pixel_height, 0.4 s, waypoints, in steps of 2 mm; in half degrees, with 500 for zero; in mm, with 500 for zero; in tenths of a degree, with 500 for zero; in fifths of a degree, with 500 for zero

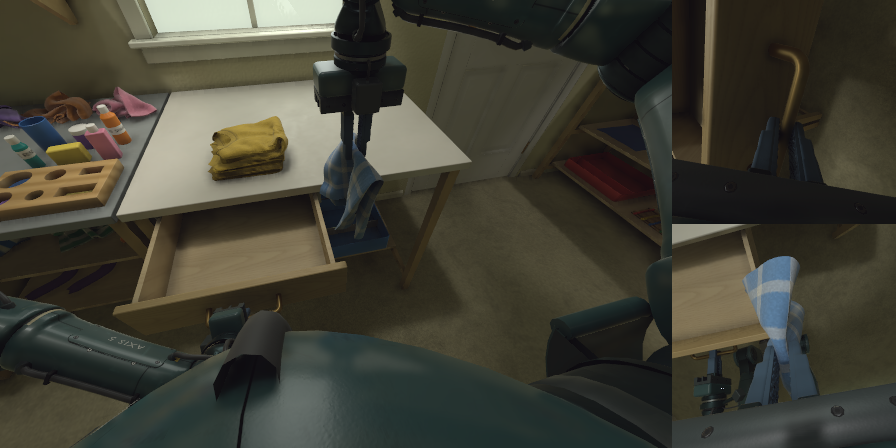R 29 228 359, 0 100 0, 97 0 24, 12. L -181 510 198, -15 71 69, 17 71 -69, 12. Base. Head -14 49. Camera 1226, 0 75 66, 100 0 0

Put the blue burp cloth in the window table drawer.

R354148499500500500495 L243325359499501500488 B500500500 E499500
